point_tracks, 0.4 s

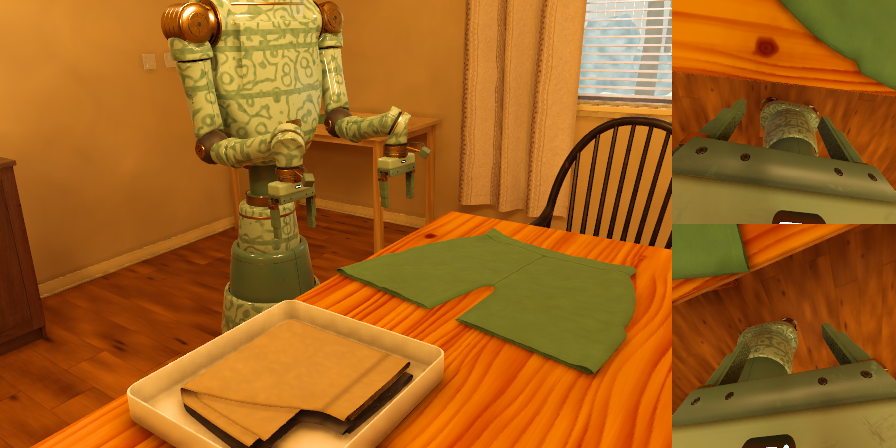R -100 9 1431, 6 96 29, -69 25 -68, 101. L 172 -72 1633, 6 96 29, -69 25 -68, 101. Base. Camera 1332, -3 -95 -32
0: (290.0, 179.0, 1.397)
1: (311.8, 220.8, 1.472)
2: (275.3, 233.3, 1.390)
10: (395.2, 154.9, 1.599)
11: (382.9, 202.2, 1.592)
12: (409.8, 192.7, 1.674)
base: (0.000, 0.000, 0.000)

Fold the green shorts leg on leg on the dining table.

0: (298.6, 174.4, 1.398)
1: (323.2, 217.8, 1.456)
2: (290.5, 228.6, 1.384)
10: (410.7, 151.5, 1.592)
11: (404.6, 198.8, 1.578)
12: (428.6, 190.6, 1.650)
